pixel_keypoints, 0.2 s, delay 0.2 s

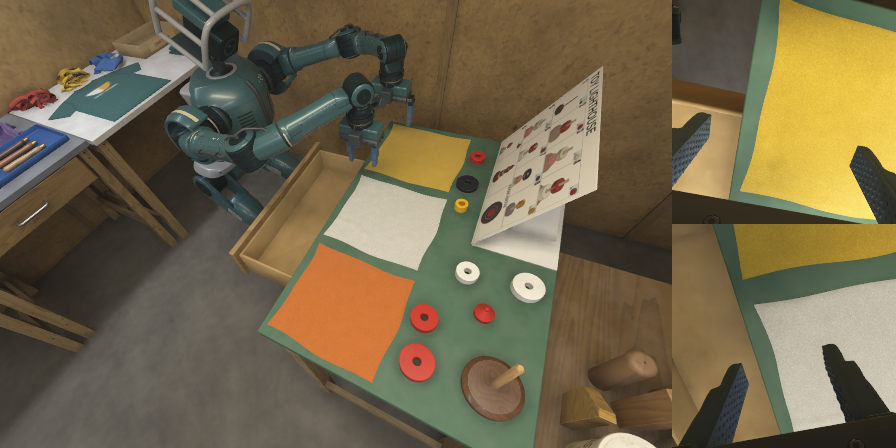R 78 -185 884, 12 60 79, 88 30 -37, 60. L 173 -337 983, 13 59 80, 88 31 -37, 110. Base. Camera 1506, -13 -60 -79

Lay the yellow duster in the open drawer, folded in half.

R523348500 L554286500 B546553500
